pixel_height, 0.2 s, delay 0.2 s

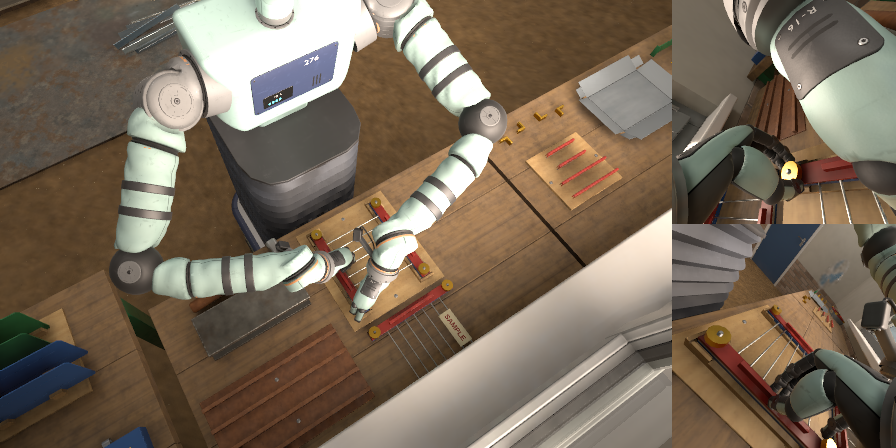R 6 969 347, 1 100 1, 86 -1 52, 1, tips 13 31 104, 21 44 105, 5 45 105. L 57 967 261, 0 100 0, 45 0 89, 20, tips 13 -22 105, 20 -54 105, 5 -55 105. Base. Camera 1001, 0 90 43, 100 0 0

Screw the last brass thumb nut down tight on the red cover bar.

R338268030500500500499t500518493i498492497m499491496 L361304034500508500482t502471489i498516494m499515493 B500500500
